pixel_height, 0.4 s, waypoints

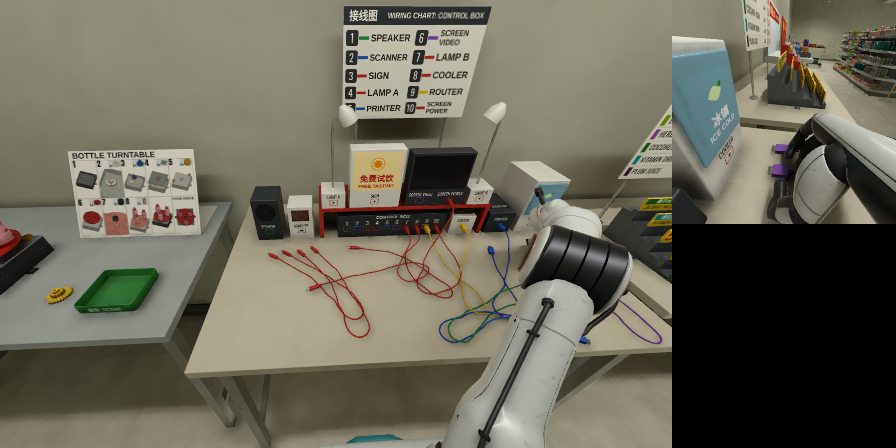R 728 607 680, 10 86 50, 99 -3 -15, 21, tips 24 37 154, 24 96 156, 9 62 105, -14 57 94, -30 55 85. Base. Head -3 37. Camera 622, 0 60 80, 100 0 0

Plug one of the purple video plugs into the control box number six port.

R543245011501500503499t500501500i500500500m500500500r500500500l500500500 B500500500
